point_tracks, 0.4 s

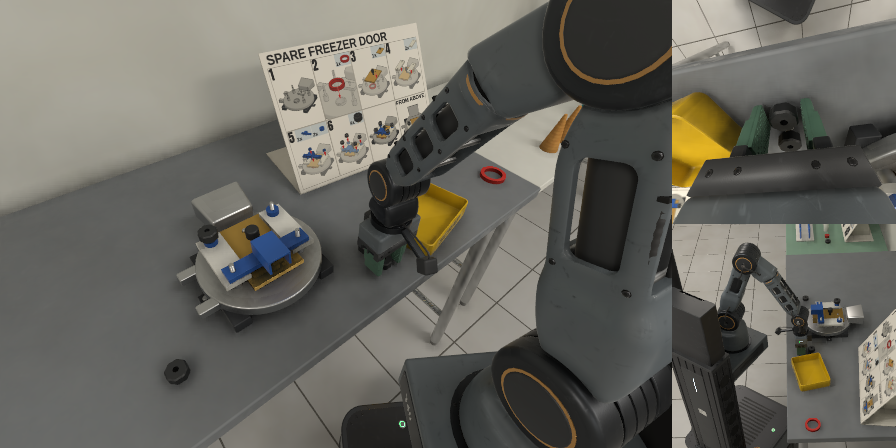R 89 65 654, -2 70 71, -78 44 -45, 40. Base. Camera 529, 2 -70 -71
0: (391.0, 211.3, 0.568)
1: (393.9, 250.1, 0.667)
2: (370.7, 265.6, 0.640)
base: (0.000, 0.000, 0.000)

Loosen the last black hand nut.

0: (380.3, 181.5, 0.522)
1: (387.8, 230.8, 0.616)
2: (357.1, 240.6, 0.599)
